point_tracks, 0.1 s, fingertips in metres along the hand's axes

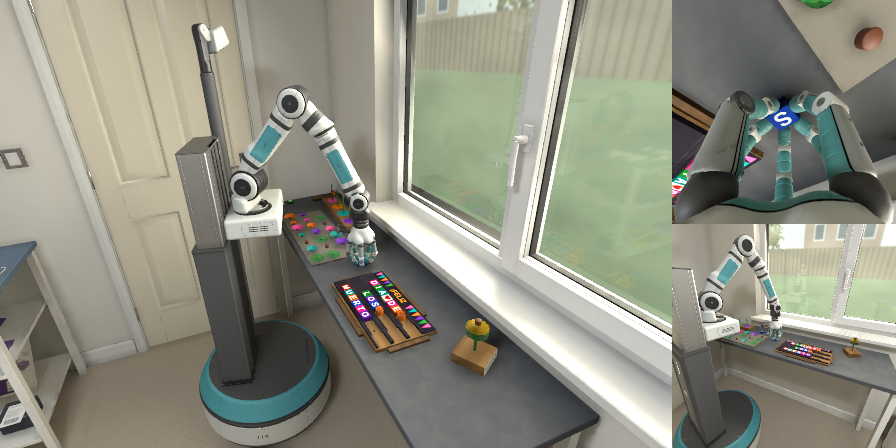R 101 141 1472, 6 90 42, 97 -15 19, 28, tips 0 -23 147, 22 -7 147, 12 18 146, -12 18 146, -22 -7 146. Base. Camera 776, -6 -90 -42
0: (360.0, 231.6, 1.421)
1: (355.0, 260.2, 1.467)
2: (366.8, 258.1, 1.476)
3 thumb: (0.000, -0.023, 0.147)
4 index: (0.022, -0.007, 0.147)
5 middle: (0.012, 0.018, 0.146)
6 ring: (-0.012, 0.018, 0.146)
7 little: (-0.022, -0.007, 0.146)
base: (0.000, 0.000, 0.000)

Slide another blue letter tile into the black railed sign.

0: (360.2, 227.4, 1.403)
1: (357.2, 256.2, 1.450)
2: (365.1, 254.8, 1.456)
3 thumb: (0.000, -0.016, 0.144)
4 index: (0.012, -0.003, 0.142)
5 middle: (0.008, 0.012, 0.143)
6 ring: (-0.007, 0.010, 0.142)
7 little: (-0.012, -0.004, 0.142)
